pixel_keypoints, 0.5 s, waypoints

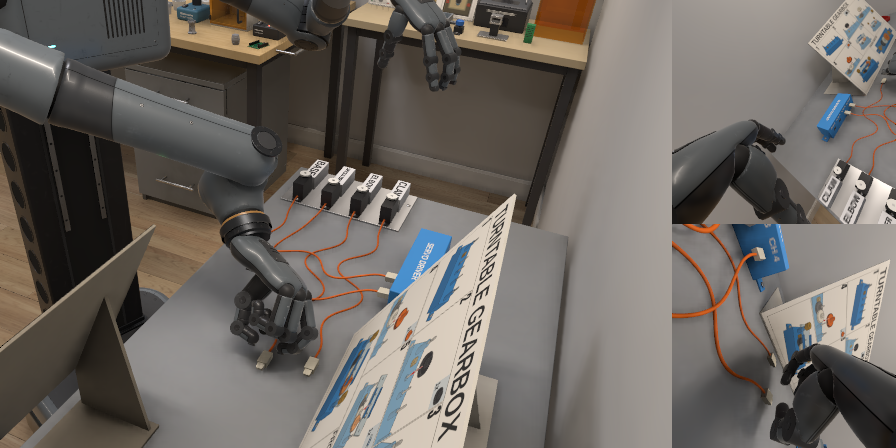R -88 154 733, -26 96 -10, 88 19 -44, 13, tips 17 26 108, 26 67 110, 6 44 75, -13 40 66. L 123 -252 984, -8 83 55, -71 -43 56, 96, tips 17 13 122, 29 -106 123, 6 -107 125, -18 -107 121. Base. Camera 564, 8 -83 -55

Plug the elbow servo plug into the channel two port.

R454552505418686506439697505t500500500i501500500m500500500r500500500 B500500500
